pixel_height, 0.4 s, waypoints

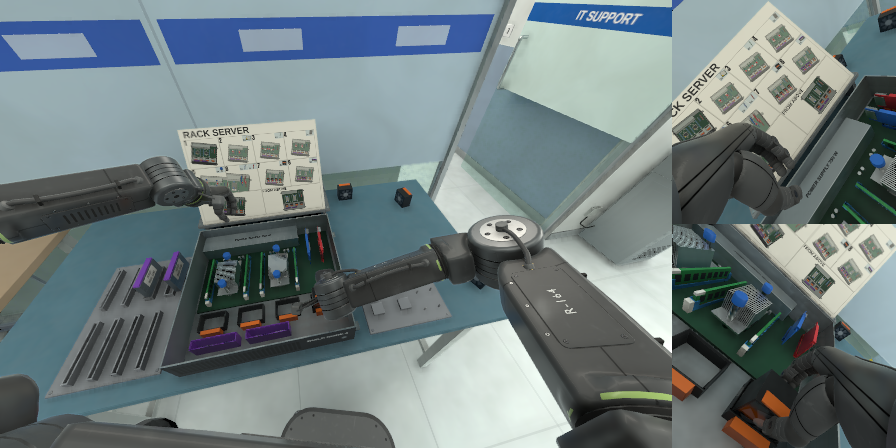R -35 577 292, -2 100 0, -18 0 98, 31, tips 12 16 104, 19 60 105, 6 60 104, -8 28 56, -18 34 44. L -289 416 437, 0 100 0, -8 0 -100, 18, tips 13 -24 104, 20 -54 105, 6 -55 105, -8 -34 56, -18 -33 50. Base. Camera 633, 0 72 70, 100 0 0

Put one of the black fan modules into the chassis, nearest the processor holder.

R322296039500500500485t506542482i498479493m498479492r500500500l500500500 L228214216500500500501t500499500i500499501r500500500l500500500 B500500500
